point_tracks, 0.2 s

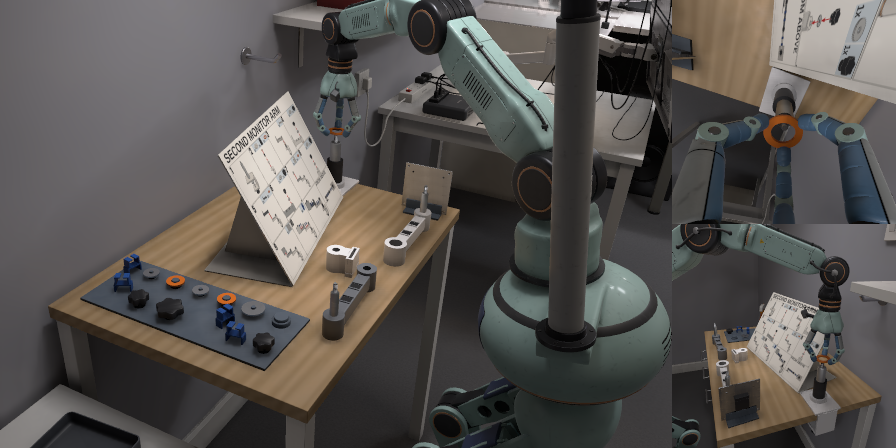R 2 -239 1663, -5 88 48, -80 -32 50, 38, tips 0 -28 146, 23 13 146, -24 14 146. Base. Camera 1529, 5 -88 -48
0: (338.1, 81.6, 1.605)
1: (345.2, 131.1, 1.648)
2: (326.5, 125.4, 1.678)
3: (0.000, -0.028, 0.146)
4: (0.023, 0.013, 0.146)
5: (-0.024, 0.014, 0.146)
base: (0.000, 0.000, 0.000)

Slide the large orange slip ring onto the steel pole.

0: (337.8, 85.1, 1.611)
1: (342.1, 133.7, 1.656)
2: (328.3, 129.4, 1.678)
3: (0.000, -0.019, 0.143)
4: (0.011, 0.008, 0.142)
5: (-0.013, 0.007, 0.141)
